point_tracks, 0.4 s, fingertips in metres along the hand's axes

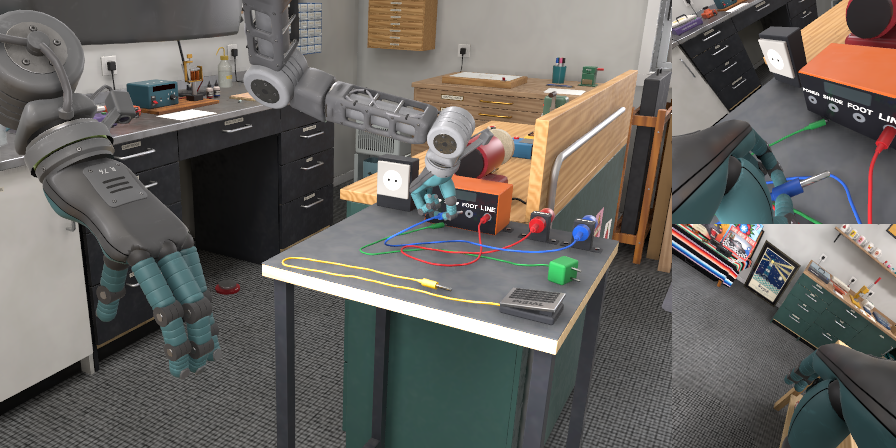R -147 83 550, -1 94 33, 82 20 -54, 96, tips 15 -12 123, 21 106 124, 4 106 125, -13 107 122. L 215 -5 1383, 26 92 30, 53 12 -84, 1, tips 18 -34 105, 19 -56 109, 7 -44 63, -10 -42 55. Base. Camera 508, 1 -94 -33
0: (140.4, 182.9, 0.511)
1: (106.3, 307.4, 0.581)
2: (203.8, 348.0, 0.519)
3 thumb: (0.015, -0.012, 0.123)
4 index: (0.021, 0.106, 0.124)
5 middle: (0.004, 0.106, 0.125)
6 ring: (-0.013, 0.107, 0.122)
10: (428.1, 164.8, 1.346)
11: (444.8, 221.2, 1.374)
12: (437.9, 219.9, 1.392)
13 thumb: (0.018, -0.034, 0.105)
14 index: (0.019, -0.056, 0.109)
15 middle: (0.007, -0.044, 0.063)
16 ring: (-0.010, -0.042, 0.055)
base: (0.000, 0.000, 0.000)

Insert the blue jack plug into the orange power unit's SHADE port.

0: (140.4, 183.0, 0.511)
1: (106.3, 307.5, 0.581)
2: (203.7, 348.1, 0.519)
10: (427.1, 162.1, 1.386)
11: (444.9, 215.7, 1.419)
12: (436.9, 215.6, 1.432)
13 thumb: (0.020, -0.046, 0.098)
14 index: (0.022, -0.038, 0.096)
15 middle: (0.007, -0.045, 0.063)
16 ring: (-0.010, -0.043, 0.056)
